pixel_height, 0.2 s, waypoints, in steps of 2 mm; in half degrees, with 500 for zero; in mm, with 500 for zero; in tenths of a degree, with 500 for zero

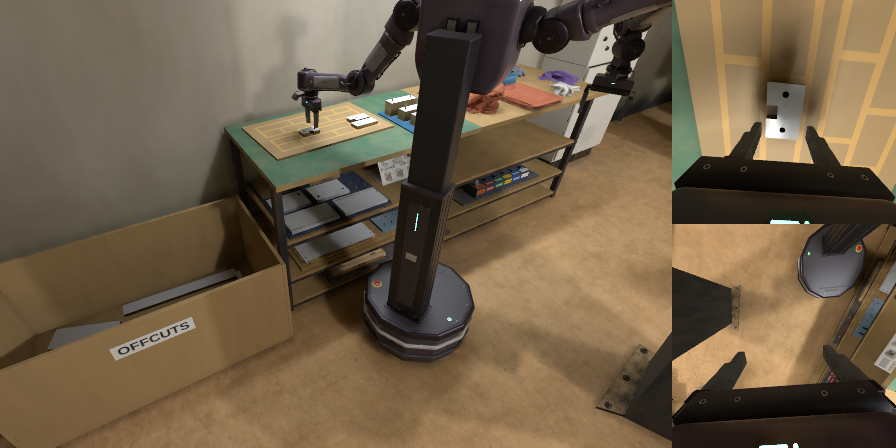R 905 497 1273, 0 100 0, -82 0 58, 110. L -117 734 1764, 0 100 -1, -55 0 84, 63. Base. Camera 1635, 0 61 79, 100 0 0

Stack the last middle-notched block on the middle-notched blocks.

R599112569 L312122450 B500500500
